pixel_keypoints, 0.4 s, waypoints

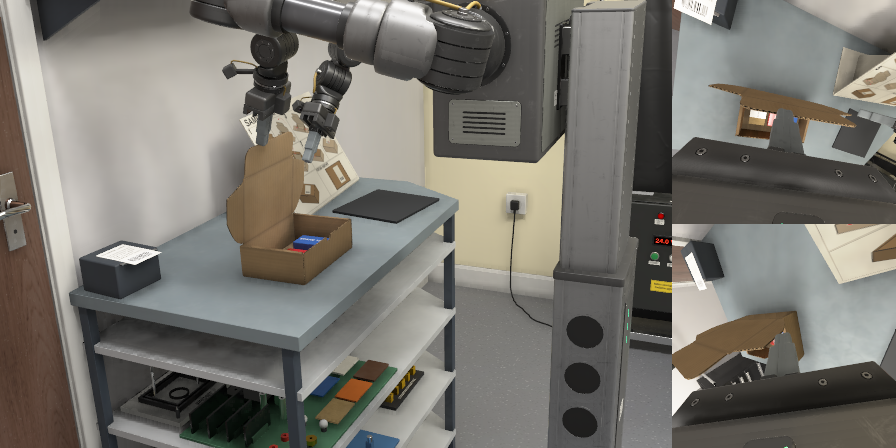R -67 -161 1877, -29 94 -19, 38 29 88, 0. L -154 -178 1624, -17 80 58, 42 -47 78, 0. Base. Camera 628, -5 -95 -32

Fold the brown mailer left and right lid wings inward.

R485331500470397500473401500 L446314498441388498436393497 B500500500
